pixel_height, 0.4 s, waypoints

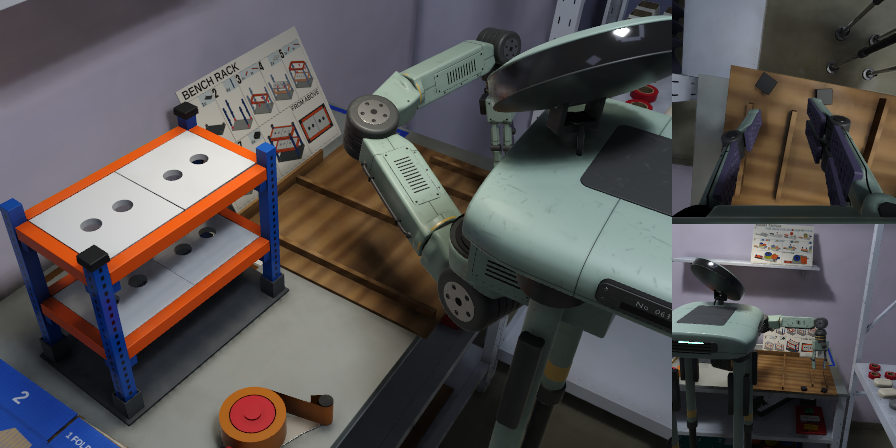R 395 891 1354, 22 97 -12, -41 -2 -91, 50. Base. Camera 1043, 1 63 78, 100 -2 0

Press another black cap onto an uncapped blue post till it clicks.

R524167107496495485500 B500500500
